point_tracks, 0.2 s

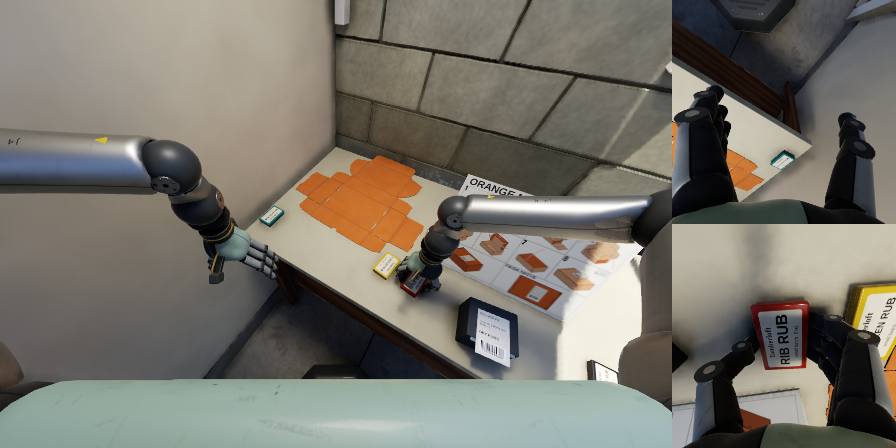R 252 181 715, 1 62 79, -76 -51 41, 51, tips 0 -36 145, 23 33 146, 0 33 146, -23 33 147. L -232 109 565, 1 62 78, -100 2 0, 126, tips 0 76 145, 23 -74 147, 0 -74 147, -23 -74 147. Base. Head 0 52. Camera 1494, 0 -62 -79
0: (425.7, 261.4, 0.620)
1: (424.2, 286.6, 0.700)
2: (404.2, 272.9, 0.729)
3: (0.000, -0.036, 0.145)
4: (0.023, 0.033, 0.146)
5: (0.000, 0.033, 0.146)
6: (-0.023, 0.033, 0.147)
10: (224.1, 239.3, 0.471)
11: (213.9, 266.6, 0.565)
12: (271.9, 265.6, 0.565)
13: (0.000, 0.076, 0.145)
14: (0.023, -0.074, 0.147)
15: (0.000, -0.074, 0.147)
16: (-0.023, -0.074, 0.147)
base: (0.000, 0.000, 0.000)
head: (0.000, 0.902)

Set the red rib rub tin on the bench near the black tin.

0: (426.6, 260.1, 0.615)
1: (422.8, 284.2, 0.698)
2: (406.8, 273.3, 0.720)
3: (0.000, -0.023, 0.142)
4: (0.023, 0.025, 0.145)
5: (0.000, 0.025, 0.145)
6: (-0.023, 0.024, 0.146)
